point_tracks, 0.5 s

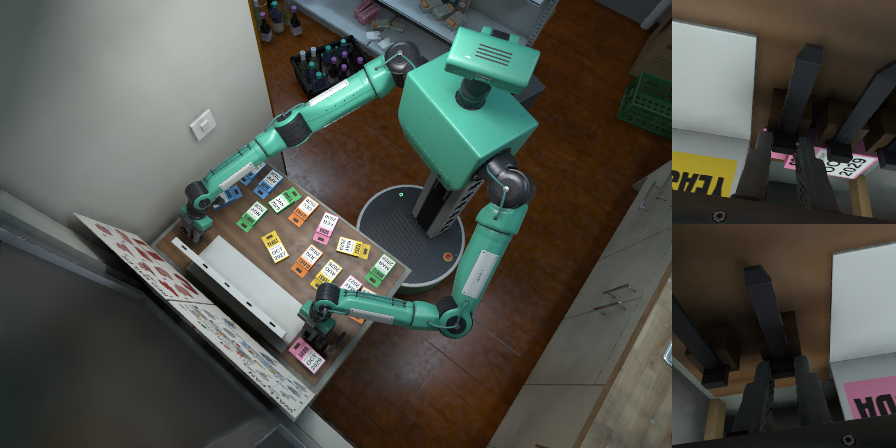R -510 45 1463, -32 67 67, 78 59 -22, 18. L -92 361 1344, -32 68 66, 78 58 -22, 20. Base. Camera 1441, 1 -36 -93
0: (195.6, 212.6, 1.382)
1: (188.8, 232.6, 1.467)
2: (196.2, 238.9, 1.459)
10: (317.7, 313.3, 1.264)
11: (311.7, 336.7, 1.339)
12: (302.5, 328.9, 1.348)
base: (0.000, 0.000, 0.000)

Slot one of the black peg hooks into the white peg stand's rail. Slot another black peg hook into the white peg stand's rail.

0: (194.7, 211.4, 1.374)
1: (189.6, 233.0, 1.456)
2: (193.5, 236.3, 1.452)
10: (317.6, 313.0, 1.256)
11: (309.2, 334.6, 1.332)
12: (304.5, 330.7, 1.337)
